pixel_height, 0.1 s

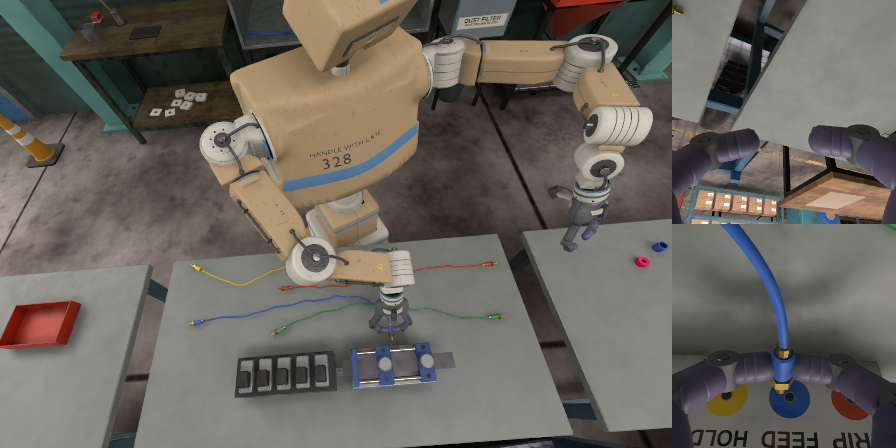R 104 933 175, 3 90 -42, 100 0 7, 6, tips 0 -13 129, 0 10 130. L 557 707 335, 25 90 -36, 82 0 57, 29, tips 0 23 130, 0 -22 131. Base. Camera 963, -5 86 50, 100 6 0

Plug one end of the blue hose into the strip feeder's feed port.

R390332030500500500494t500516489i500475481 L578243256500500500499t500500500i500500500 B500500500
